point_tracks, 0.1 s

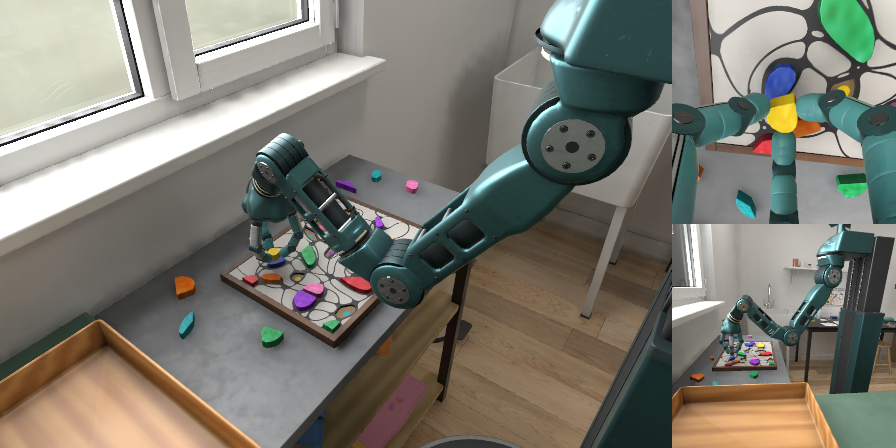R -121 51 967, 0 81 58, 51 50 -70, 22, tips 0 -20 152, 16 9 152, -16 9 151. Base. Camera 1447, -1 -81 -58
0: (267.8, 197.4, 0.897)
1: (268.1, 243.7, 0.981)
2: (277.2, 255.2, 0.952)
3: (0.000, -0.020, 0.152)
4: (0.016, 0.009, 0.152)
5: (-0.016, 0.009, 0.151)
base: (0.000, 0.000, 0.000)

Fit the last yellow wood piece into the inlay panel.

0: (284.0, 207.6, 0.887)
1: (284.8, 256.0, 0.966)
2: (291.4, 263.4, 0.947)
3: (0.000, -0.019, 0.151)
4: (0.014, 0.008, 0.151)
5: (-0.014, 0.008, 0.151)
